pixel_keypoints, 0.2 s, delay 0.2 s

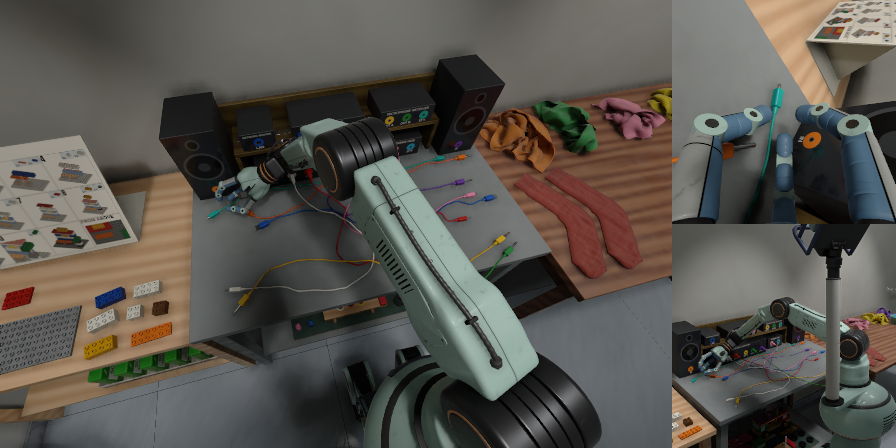R -318 -67 818, -82 44 37, -44 -89 10, 28, tips 0 -22 146, 19 11 146, -19 11 147. Base. Head -15 58. Camera 714, 0 -53 -85

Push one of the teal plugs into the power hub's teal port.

R418435500393474500387457499i500500500m500500500 E501500
